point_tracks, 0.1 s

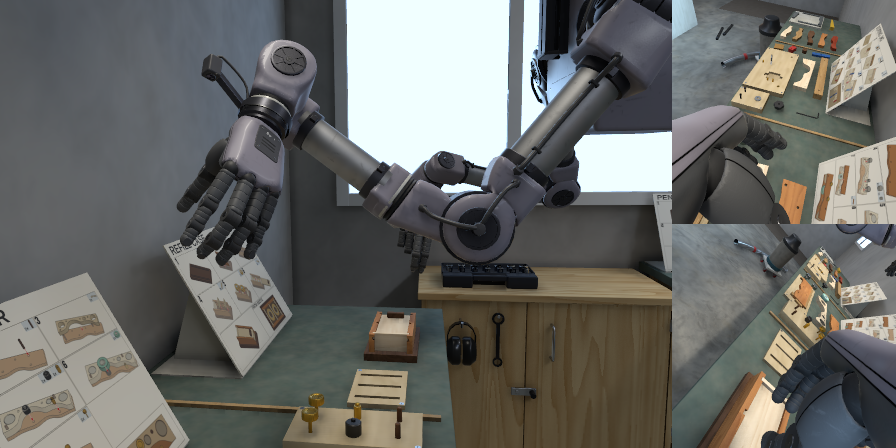R 190 94 1278, -16 98 12, -17 10 -98, 26, tips 15 26 124, 22 68 125, 5 67 125, -11 40 66, -27 38 59. L -161 -4 618, -62 78 7, -35 -36 86, 96, tips 15 12 123, 26 -105 124, 5 -106 125, -16 -106 122, -40 -102 103. Base. Camera 439, -2 -99 -13
0: (426.7, 212.8, 1.264)
1: (417.7, 262.3, 1.301)
2: (417.3, 265.7, 1.256)
3: (0.015, 0.026, 0.124)
4: (0.022, 0.068, 0.125)
5: (0.005, 0.067, 0.125)
6: (-0.011, 0.040, 0.066)
7: (-0.027, 0.038, 0.059)
10: (257.1, 134.8, 0.610)
11: (184.6, 202.7, 0.668)
12: (198.1, 239.9, 0.568)
13: (0.015, 0.012, 0.123)
14: (0.026, -0.105, 0.124)
15: (0.005, -0.106, 0.125)
16: (-0.016, -0.106, 0.122)
17: (-0.040, -0.102, 0.103)
base: (0.000, 0.000, 0.000)

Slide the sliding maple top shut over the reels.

0: (430.4, 210.4, 1.260)
1: (421.3, 260.3, 1.296)
2: (421.0, 263.4, 1.251)
4: (0.022, 0.067, 0.125)
5: (0.005, 0.068, 0.125)
6: (-0.012, 0.040, 0.066)
10: (257.1, 134.9, 0.610)
11: (184.6, 202.9, 0.668)
12: (198.1, 240.0, 0.568)
